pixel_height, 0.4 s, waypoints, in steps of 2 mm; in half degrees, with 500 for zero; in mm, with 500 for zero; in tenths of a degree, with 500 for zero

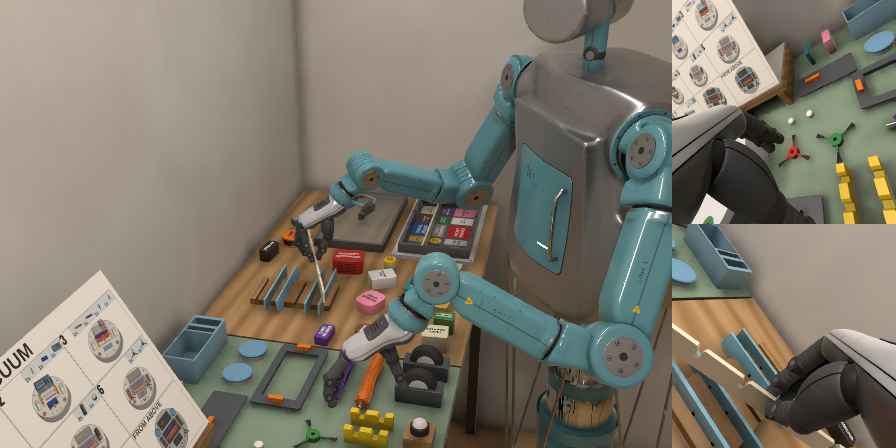R -72 796 1523, -7 100 0, -99 -7 -8, 0, tips 15 40 124, 24 54 126, 7 55 125. L 26 762 992, 0 100 0, 98 0 21, 96, tips 15 12 123, 21 -106 124, 4 -106 125. Base. Camera 1668, -1 43 90, 100 3 0

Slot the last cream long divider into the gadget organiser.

R337244437500449499501t501511496i498494498m499496498 L366389453 B500500500
